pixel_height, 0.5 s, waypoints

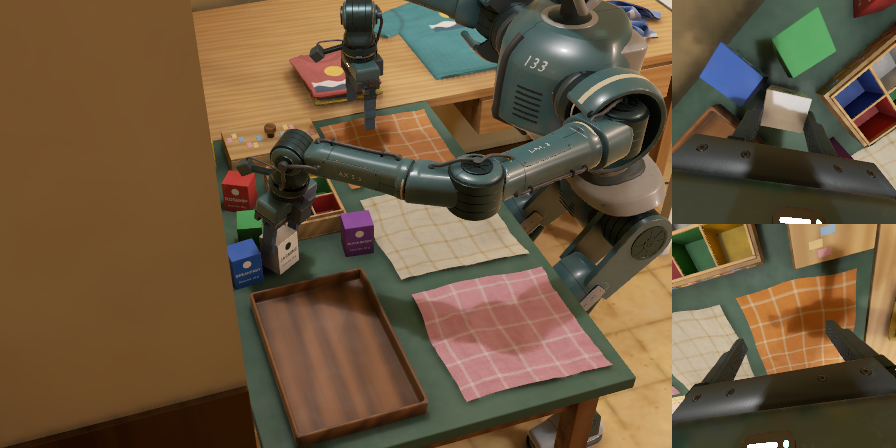R 22 929 1508, 0 100 0, -29 0 96, 110. L -130 993 1178, -17 98 12, 62 1 78, 54. Base. Camera 1062, -2 63 77, 100 3 0

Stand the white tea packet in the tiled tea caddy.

R359108133 L283211123500496500498 B500500500
